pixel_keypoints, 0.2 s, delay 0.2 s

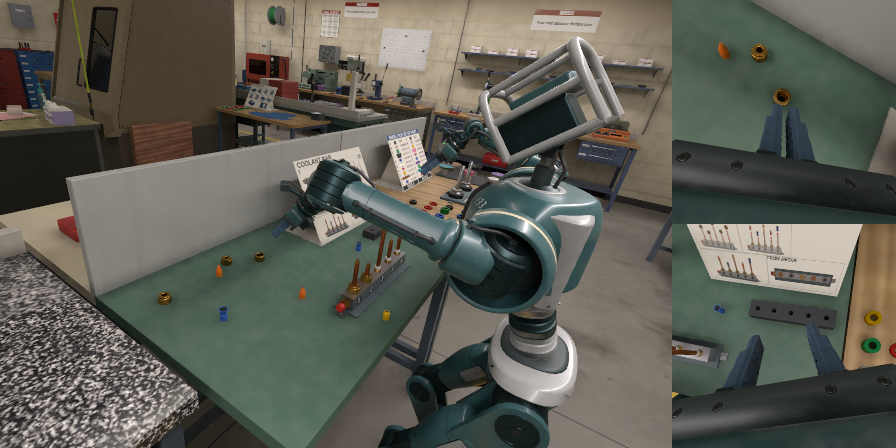R 320 -197 1282, -68 60 43, 22 -40 89, 50. L -173 23 1046, -70 55 45, 27 -37 89, 7. Base. Camera 586, 10 -90 -42

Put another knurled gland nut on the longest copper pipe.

R614383500 L457494494441516525425528494 B500500500
